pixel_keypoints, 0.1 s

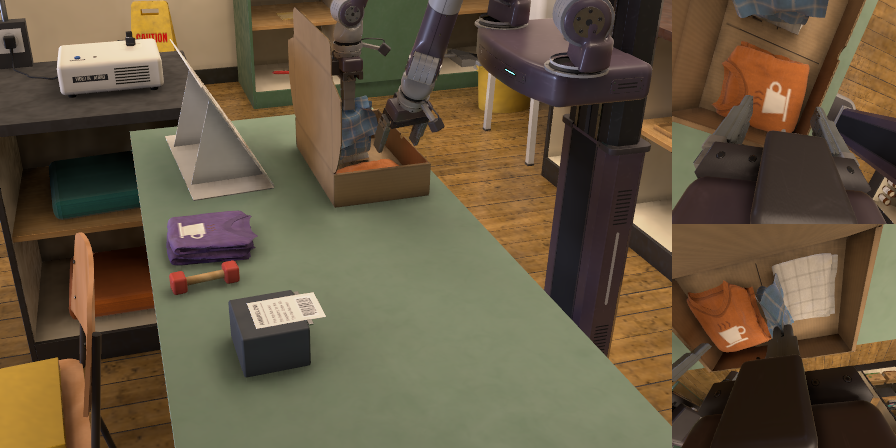R 29 -290 1966, 1 88 47, -26 -45 85, 3. L 140 -189 1870, -19 62 76, 89 -21 40, 84. Base. Camera 815, -1 -89 -47

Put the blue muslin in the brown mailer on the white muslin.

R511253500512327502511324498 L573319500 B500500500
